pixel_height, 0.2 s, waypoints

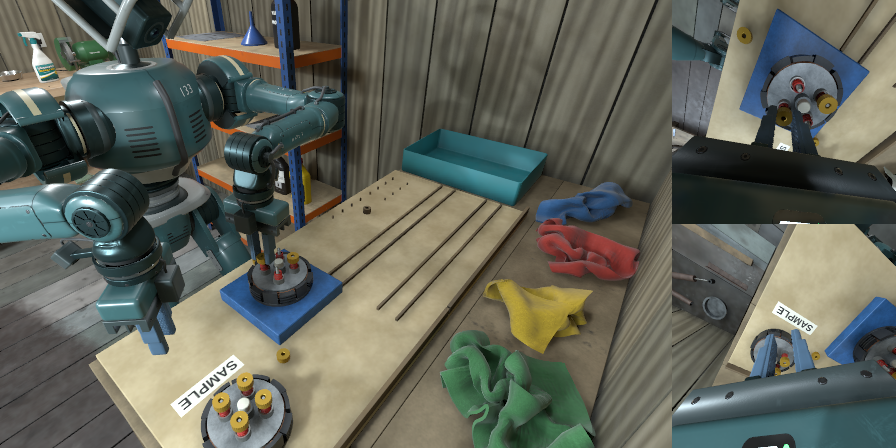R -241 404 328, -1 100 0, -8 0 100, 22. L -145 442 552, -1 100 -1, 90 1 -43, 21. Base. Camera 567, -1 56 83, 100 1 0

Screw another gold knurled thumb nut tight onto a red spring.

R161336163 L262255122499562499479 B500500500
